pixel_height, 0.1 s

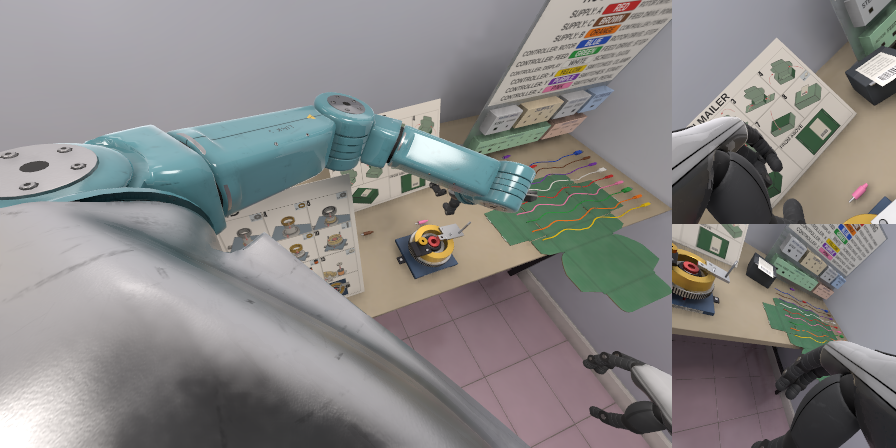R 451 476 -38, 0 100 0, 48 0 88, 57, tips 15 10 124, 24 82 125, 7 83 125. L 271 466 363, 3 100 7, 20 6 -98, 21, tips 16 -22 107, 17 -72 108, 6 -44 74. Base. Head 39 58. Camera 675, 0 85 53, 100 0 0

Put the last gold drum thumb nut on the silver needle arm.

R597388198500500500499t500499500i500500500m500500500 L428191220500530502501t500500500i500500500m500500500 B500500500
